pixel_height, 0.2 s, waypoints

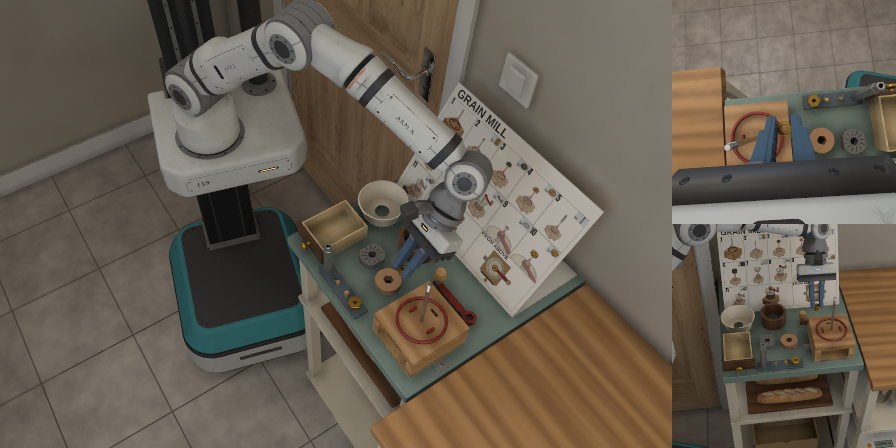R 125 1020 635, -43 87 -26, -53 -1 85, 15. Base. Camera 1224, 0 81 58, 100 0 0

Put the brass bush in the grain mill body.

R416266227500463500486 B500500500
